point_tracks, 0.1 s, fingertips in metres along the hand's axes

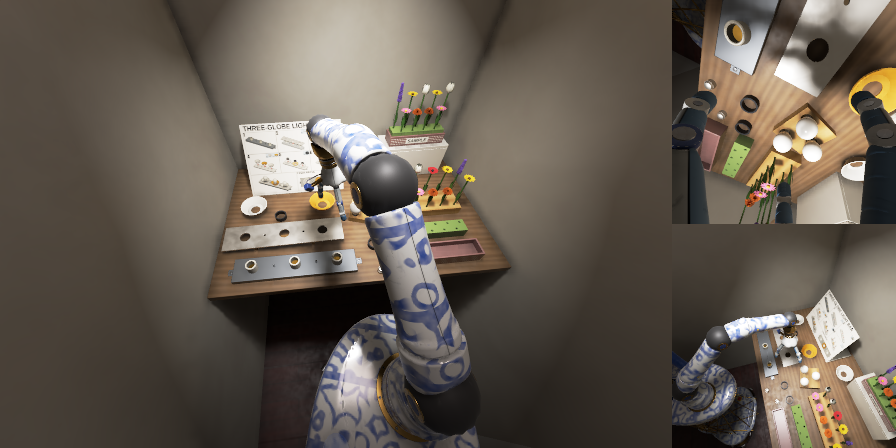R 18 -85 773, 22 61 76, -7 -76 64, 142, tips 0 -82 147, 71 41 147, -71 41 147. Base. Camera 755, 0 -61 -79
0: (332.0, 169.9, 0.682)
1: (342.4, 215.7, 0.721)
2: (338.4, 182.3, 0.825)
3 thumb: (0.000, -0.082, 0.147)
4 index: (0.071, 0.041, 0.147)
5 middle: (-0.071, 0.041, 0.147)
base: (0.000, 0.000, 0.000)

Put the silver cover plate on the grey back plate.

0: (309.8, 181.6, 0.716)
1: (316.6, 224.9, 0.762)
2: (324.0, 189.7, 0.855)
